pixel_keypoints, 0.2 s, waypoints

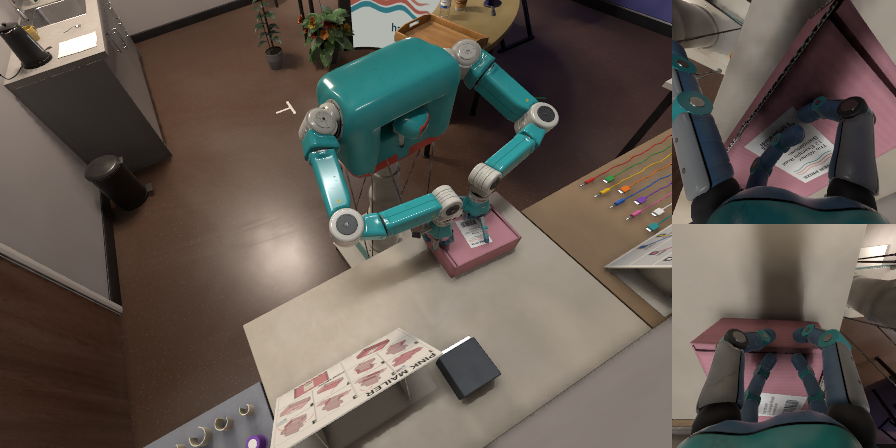R 334 57 1068, 13 57 81, 33 -80 50, 30, tips 0 -21 123, 22 0 123, 0 22 123, -21 0 123. L 469 -11 1114, 14 59 80, 96 -29 5, 0, tips 0 27 111, 100 0 105, 0 15 95, -97 0 107. Base. Camera 1035, -11 -56 -82

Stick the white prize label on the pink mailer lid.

R603496507596537505599515509t500500500i500500500m500500501r482500505 L639462503633495503628497503t500496501i500500500m500500500r499500499 B500500500
